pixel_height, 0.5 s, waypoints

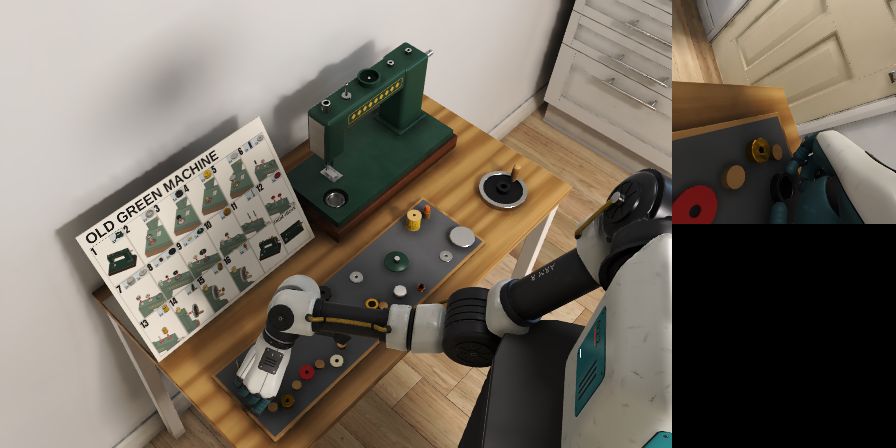R -140 1213 530, -33 94 8, -25 0 -97, 17, tips 17 23 107, 17 68 108, 6 44 74, -10 40 66, -21 39 60. Base. Camera 1222, 0 80 61, 100 0 0

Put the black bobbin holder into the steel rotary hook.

R257388020500500500483t501505499i501495499m500500495r500500495l501501495 B500500500
